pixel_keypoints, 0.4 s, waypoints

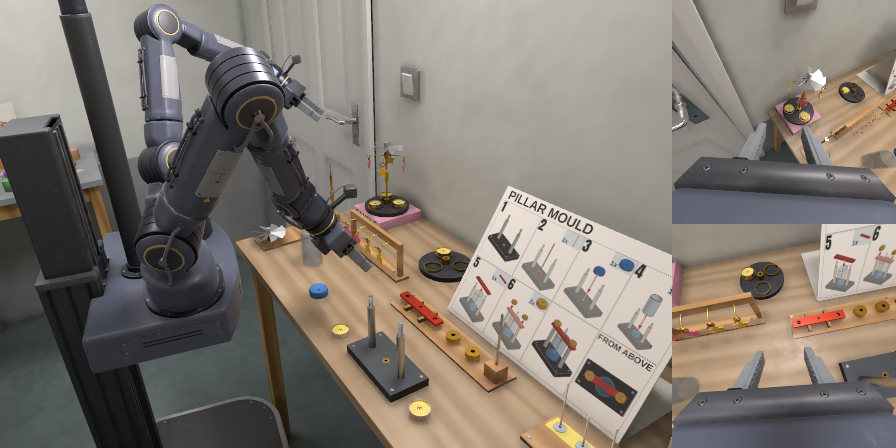R 51 75 1120, 60 59 54, 36 40 -84, 56. L -54 -330 1538, 78 60 19, -14 45 -88, 50. Camera 699, -6 -89 -45

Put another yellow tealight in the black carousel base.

R467505497505551473502580468
